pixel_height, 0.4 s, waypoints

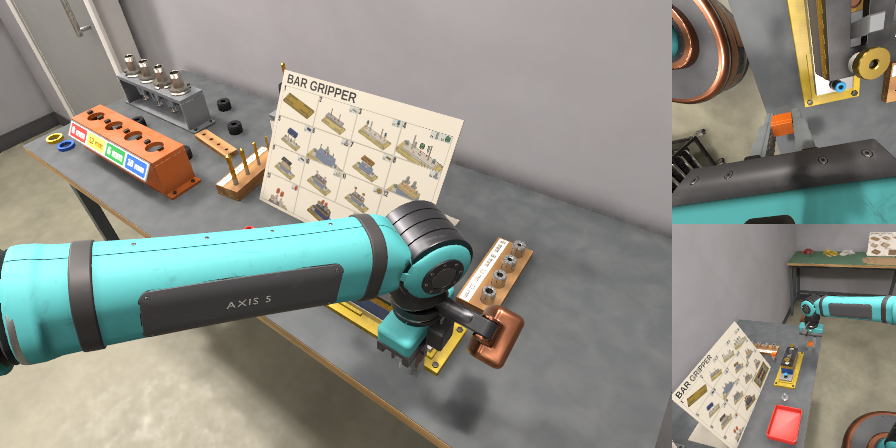R 61 578 334, -1 100 0, 63 0 77, 23. Camera 666, -6 68 73, 100 9 0

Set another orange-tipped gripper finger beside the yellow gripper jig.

R412379033500500500478
